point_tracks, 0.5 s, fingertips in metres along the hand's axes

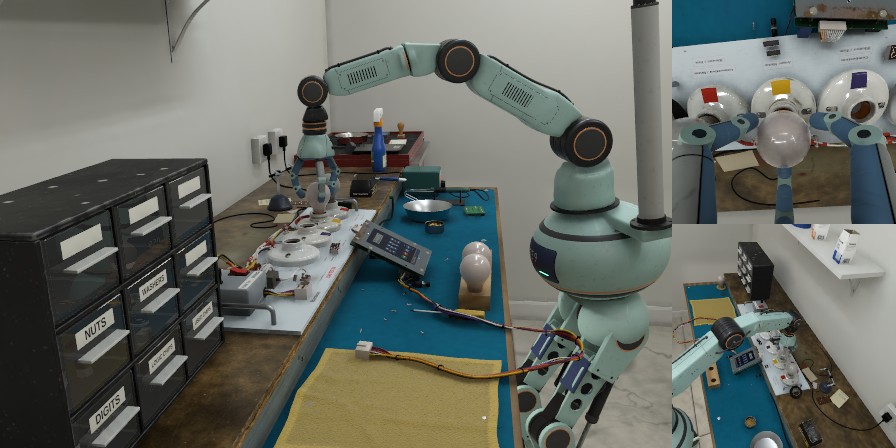R -46 -77 1616, 4 96 27, -73 21 -65, 66, tips 0 -41 146, 35 21 146, -35 21 146. Base. Camera 1385, -4 -96 -27
0: (314.3, 144.5, 1.584)
1: (329.5, 189.2, 1.644)
2: (303.6, 195.4, 1.588)
3 thumb: (0.000, -0.041, 0.146)
4 index: (0.035, 0.021, 0.146)
5 middle: (-0.035, 0.021, 0.146)
base: (0.000, 0.000, 0.000)

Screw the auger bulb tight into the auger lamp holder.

0: (314.3, 144.5, 1.584)
1: (328.8, 189.8, 1.638)
2: (304.3, 194.9, 1.594)
3 thumb: (0.000, -0.039, 0.146)
4 index: (0.031, 0.018, 0.147)
5 middle: (-0.029, 0.016, 0.146)
